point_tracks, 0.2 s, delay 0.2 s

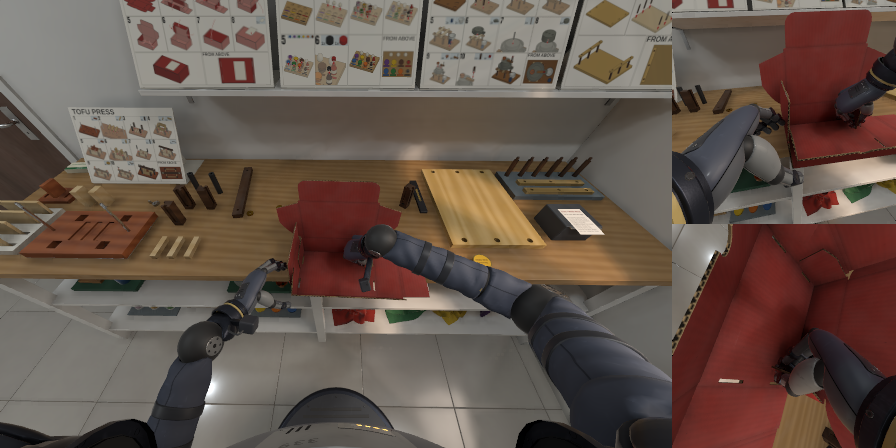R 88 121 716, 42 42 80, -85 -12 51, 0, tips 14 35 124, 21 48 125, 3 47 122, -12 45 119, -26 50 108. L -131 160 596, 58 23 78, 14 92 -38, 81, tips 15 1 124, 21 -96 125, 4 -95 125, -12 -95 121, -28 -96 107. Base. Head 0 48. Camera 1472, 0 -67 -74
0: (349.1, 248.8, 0.620)
1: (366.2, 262.2, 0.711)
2: (360.3, 260.9, 0.722)
3: (0.014, 0.035, 0.124)
4: (0.021, 0.048, 0.125)
5: (0.003, 0.047, 0.122)
6: (-0.012, 0.045, 0.119)
7: (-0.026, 0.050, 0.108)
10: (243.7, 282.9, 0.502)
11: (285.7, 304.7, 0.577)
12: (283.6, 265.1, 0.615)
13: (0.015, 0.001, 0.124)
14: (0.021, -0.096, 0.125)
15: (0.004, -0.095, 0.125)
16: (-0.012, -0.095, 0.121)
17: (-0.028, -0.096, 0.107)
base: (0.000, 0.000, 0.000)
head: (0.002, 0.839)

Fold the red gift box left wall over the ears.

0: (349.3, 251.8, 0.631)
1: (367.0, 265.2, 0.720)
2: (361.3, 264.0, 0.731)
3: (0.021, 0.079, 0.099)
4: (0.018, 0.025, 0.112)
5: (0.005, 0.043, 0.119)
6: (-0.012, 0.044, 0.119)
7: (-0.027, 0.050, 0.108)
10: (255.0, 276.8, 0.520)
11: (295.7, 291.5, 0.606)
12: (287.1, 255.5, 0.636)
14: (0.022, -0.094, 0.125)
17: (-0.028, -0.096, 0.106)
head: (0.005, 0.838)
